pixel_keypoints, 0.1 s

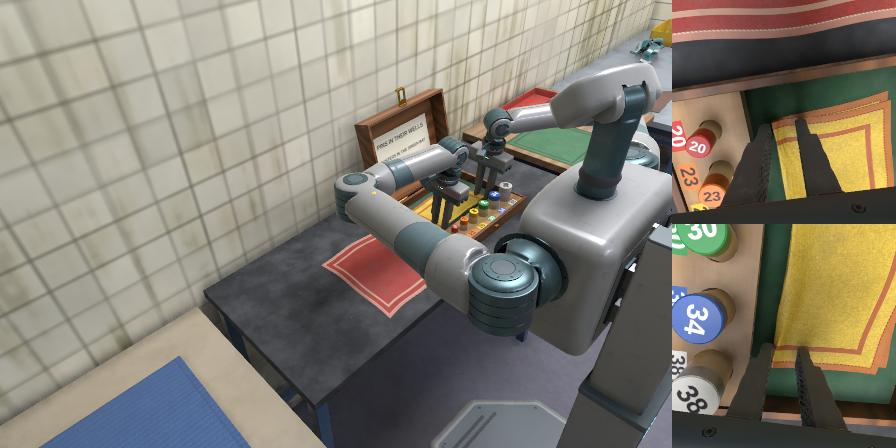R 481 -101 1546, 2 75 66, -67 -48 57, 26. L 317 0 1436, 2 75 66, -67 -48 57, 26. Base. Camera 933, -8 -79 -61

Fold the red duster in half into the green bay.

R651407499650457499638447499 L607451499596492499608503499 B500500500
